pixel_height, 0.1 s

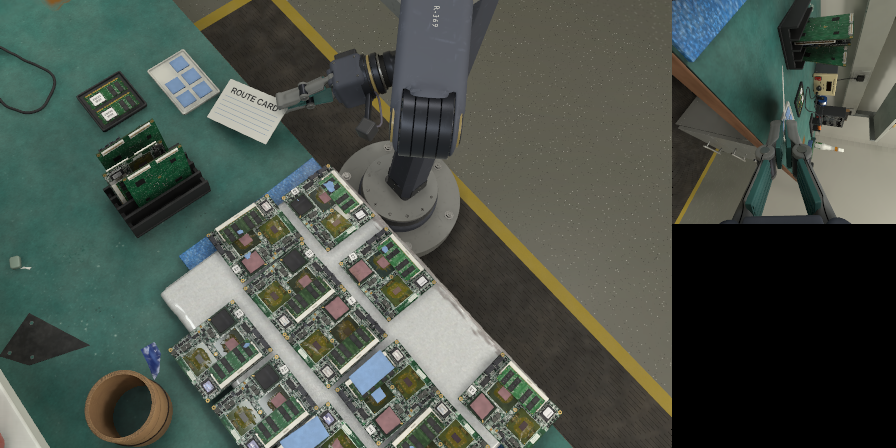R -41 867 555, -93 35 -14, -35 -94 -5, 2. Camera 925, 4 93 37, 100 -4 0

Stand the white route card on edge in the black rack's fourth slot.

R284116085493504495498
